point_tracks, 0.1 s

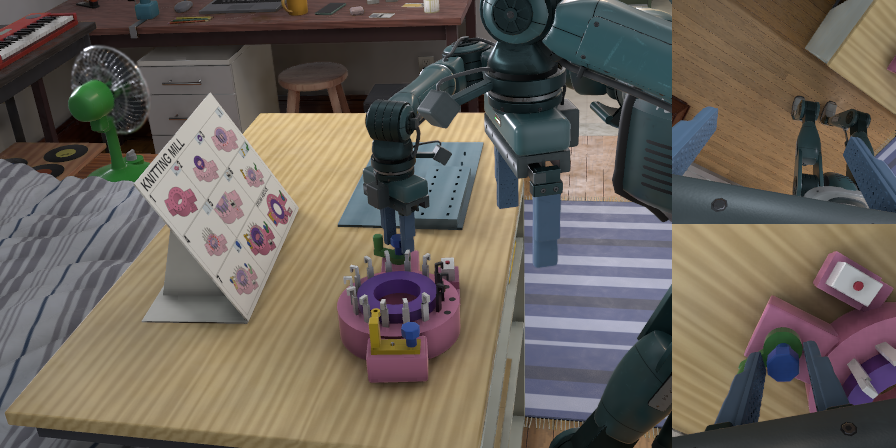R 102 27 1487, 9 88 46, 57 33 -75, 34. L 178 -2 862, 10 88 46, -11 -45 89, 110. Base. Camera 800, -10 -88 -46
0: (393.3, 172.8, 1.431)
1: (387.6, 234.2, 1.507)
2: (408.5, 245.7, 1.466)
10: (523.8, 101.2, 0.807)
11: (505.3, 192.4, 0.920)
12: (545.7, 254.5, 0.805)
base: (0.000, 0.000, 0.000)

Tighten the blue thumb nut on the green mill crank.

0: (393.1, 172.7, 1.431)
1: (390.0, 235.6, 1.502)
2: (405.6, 244.2, 1.471)
